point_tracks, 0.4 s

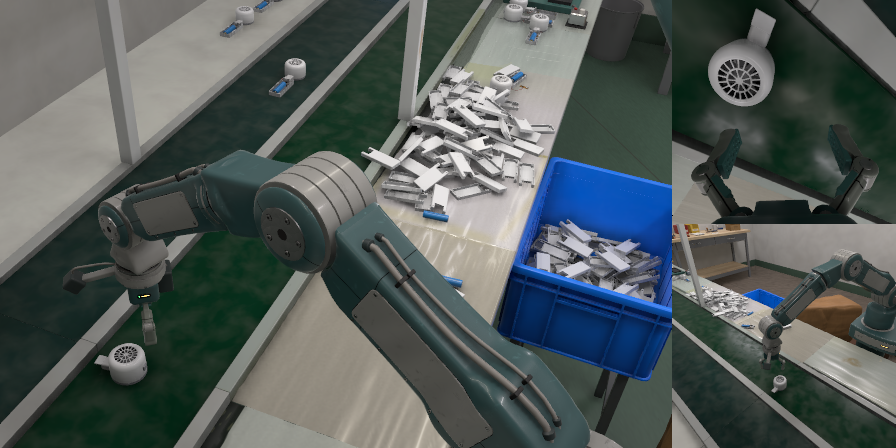R -279 148 1112, -5 79 61, -28 -60 75, 70. Base. Camera 868, 4 -79 -61
0: (138.3, 261.5, 1.038)
1: (150.4, 344.3, 1.078)
2: (144.7, 302.1, 1.145)
base: (0.000, 0.000, 0.000)

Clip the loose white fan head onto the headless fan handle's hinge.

0: (130.8, 271.9, 1.027)
1: (137.3, 355.6, 1.066)
2: (144.1, 311.0, 1.136)
